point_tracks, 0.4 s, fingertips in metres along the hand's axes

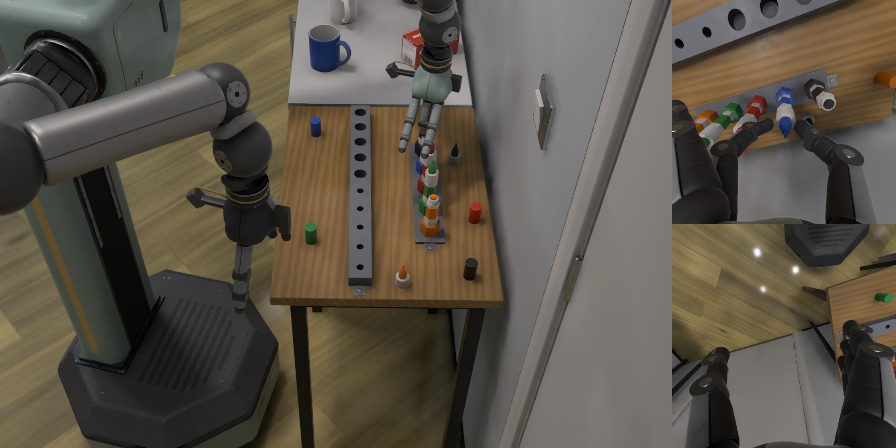R -119 61 1176, 1 69 73, 25 -70 66, 126, tips 0 -75 145, 23 74 147, 0 74 147, -23 74 147. L 191 -204 1598, 0 69 72, 39 -67 64, 23, tips 0 21 145, 23 -102 129, 0 -20 147, -23 -100 131. Base. Camera 1156, -1 -69 -73
0: (249.2, 207.8, 1.089)
1: (239.7, 300.8, 1.128)
2: (271.0, 229.2, 1.225)
3 thumb: (0.000, -0.075, 0.145)
4 index: (0.023, 0.074, 0.147)
5 middle: (0.000, 0.074, 0.147)
6 ring: (-0.023, 0.074, 0.147)
10: (433.4, 75.4, 1.511)
11: (431.4, 117.6, 1.612)
12: (424.8, 130.0, 1.584)
13 thumb: (0.000, 0.021, 0.145)
14 index: (0.023, -0.102, 0.129)
15 middle: (0.000, -0.020, 0.147)
16 ring: (-0.023, -0.100, 0.131)
base: (0.000, 0.000, 0.000)

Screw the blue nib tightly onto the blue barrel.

0: (249.1, 207.7, 1.089)
1: (239.8, 300.7, 1.128)
2: (271.0, 229.2, 1.225)
10: (433.0, 75.5, 1.512)
11: (422.1, 118.0, 1.612)
12: (433.8, 129.9, 1.586)
13 thumb: (0.000, 0.022, 0.145)
14 index: (0.023, -0.102, 0.130)
15 middle: (0.000, -0.019, 0.147)
16 ring: (-0.023, -0.103, 0.129)
